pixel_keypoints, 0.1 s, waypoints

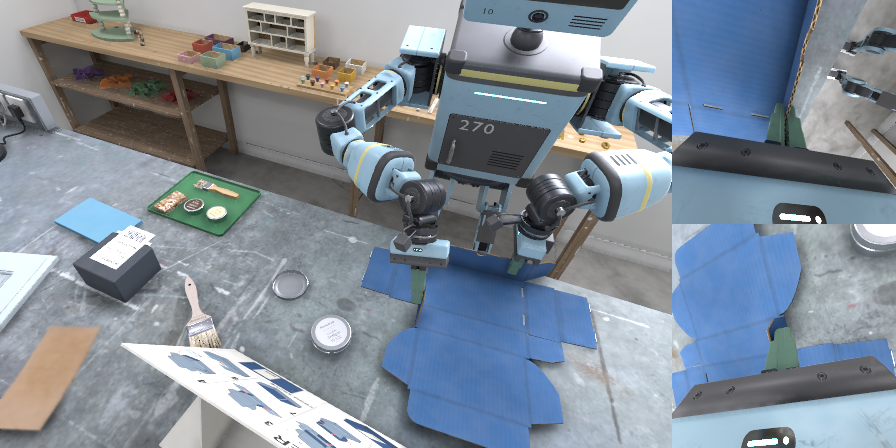R 169 151 780, 0 98 19, -93 -7 36, 0. L 408 100 866, -2 73 69, 31 -65 69, 2. Base. Camera 698, 2 -73 -69

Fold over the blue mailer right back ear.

R601543503595624519585620516 L693511502673562499674569505 B500500500
